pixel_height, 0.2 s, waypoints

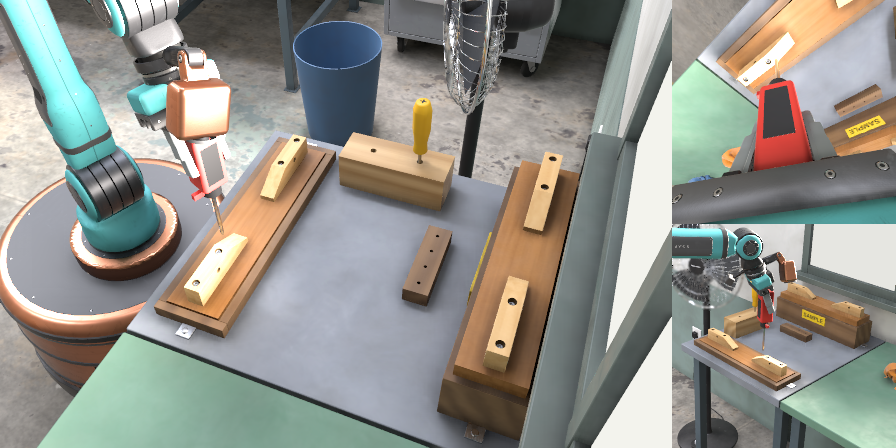R -195 562 648, 25 93 -26, 73 0 69, 42. Camera 800, -3 73 68, 100 3 0

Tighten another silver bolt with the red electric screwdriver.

R197168236499505500490
